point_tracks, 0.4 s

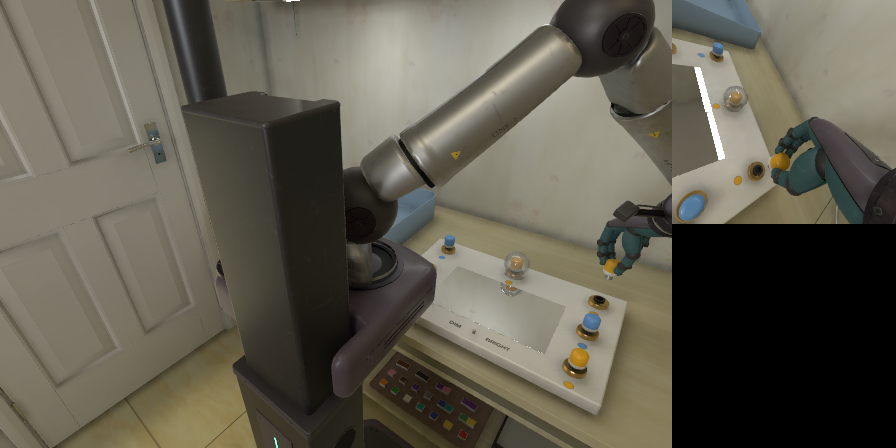R 570 81 737, 5 87 50, 4 -50 87, 18, tips 15 28 124, 24 61 125, 6 62 125, -10 43 56, -22 41 51. Base. Camera 606, -5 -87 -49
0: (633.5, 210.8, 0.678)
1: (618.5, 268.1, 0.721)
2: (606.8, 257.1, 0.754)
3: (0.015, 0.028, 0.124)
4: (0.024, 0.061, 0.125)
5: (0.006, 0.062, 0.125)
6: (-0.010, 0.043, 0.056)
7: (-0.022, 0.041, 0.051)
base: (0.000, 0.000, 0.000)

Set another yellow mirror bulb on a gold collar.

0: (624.7, 231.6, 0.701)
1: (608.6, 283.6, 0.750)
2: (601.9, 276.6, 0.770)
3: (0.016, 0.043, 0.120)
4: (0.023, 0.055, 0.123)
5: (0.006, 0.055, 0.122)
7: (-0.021, 0.041, 0.051)
